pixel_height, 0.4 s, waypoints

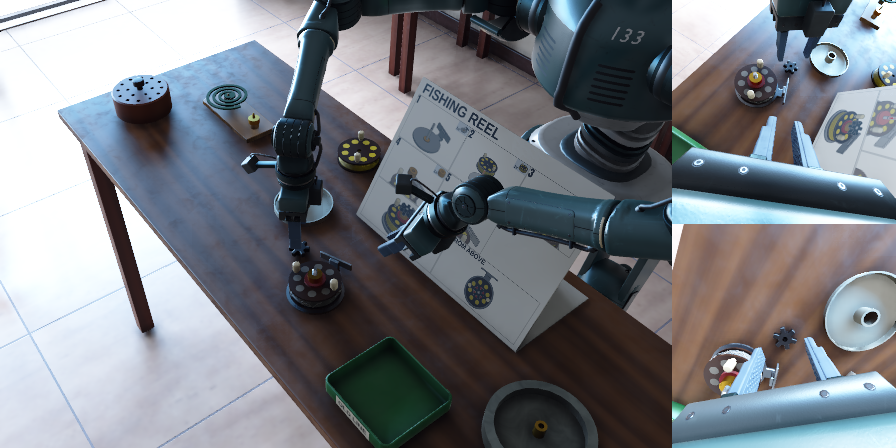R -66 892 918, 0 100 -1, 10 1 100, 56. L 95 827 819, -54 77 33, 52 0 85, 22. Base. Camera 949, 0 69 72, 100 0 0

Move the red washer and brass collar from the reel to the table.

R306239085500500500500
